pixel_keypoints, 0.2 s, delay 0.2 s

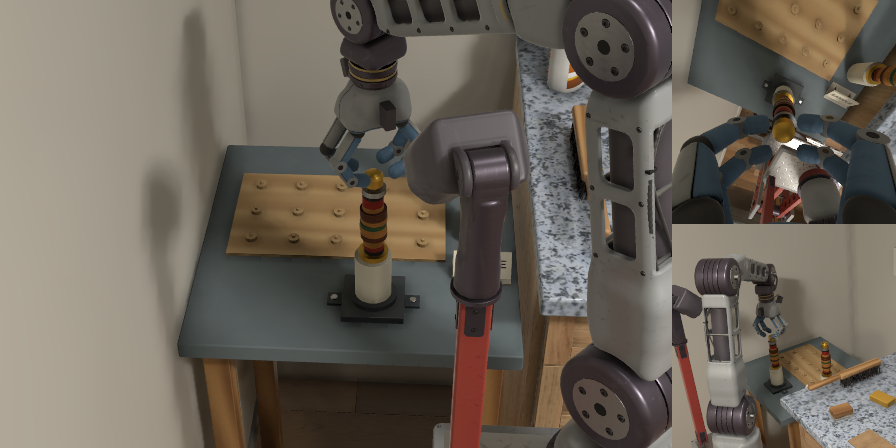R 49 -66 1477, 2 77 64, 92 -27 29, 26, tips 18 -21 130, 18 21 131, -18 21 130, -18 -21 131. Camera 1118, -2 -77 -64

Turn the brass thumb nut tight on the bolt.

R536310500531441492541408508t500501500i500500500m500499500r500500500
